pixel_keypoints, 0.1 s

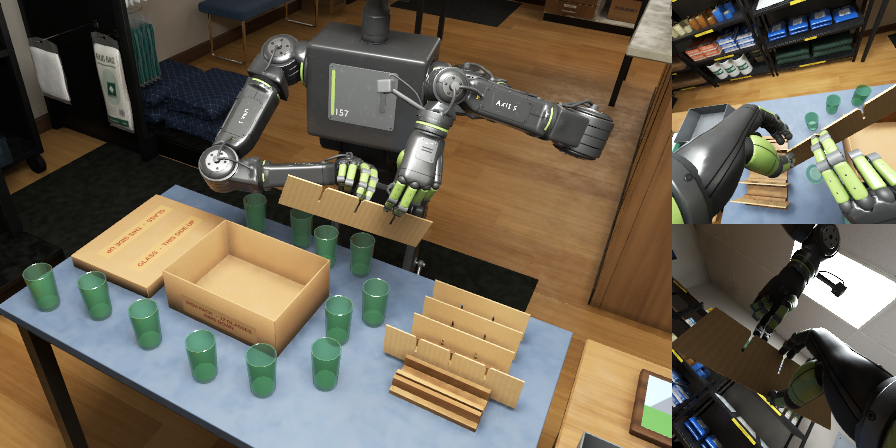R 41 -34 1145, -17 72 -67, 29 -61 -74, 61, tips 15 8 125, 24 83 125, 6 86 125, -10 42 58, -22 41 53. L 106 -43 1100, -30 65 70, 12 -70 71, 20, tips 15 -29 124, 24 -64 125, 6 -64 125, -10 -40 66, -22 -39 59. Base. Camera 981, 3 -80 -60

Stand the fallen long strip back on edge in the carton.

R529411500515488495526456505t500503500i500499500m500498500r500499500l501499501 L580399507555461505553480508t500498500i500503500m500502500r500500500l500500500 B500500500
